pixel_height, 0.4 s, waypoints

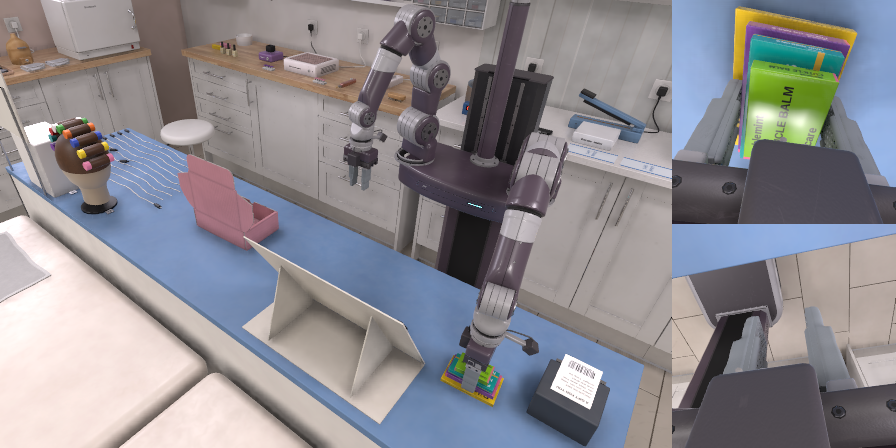R 84 677 1211, 1 100 1, -78 0 62, 34. L 324 835 628, -1 100 -1, 55 1 83, 64. Base. Camera 860, 1 57 82, 100 -2 0

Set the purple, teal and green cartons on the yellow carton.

R358182183 L473373025500500500530 B500500500
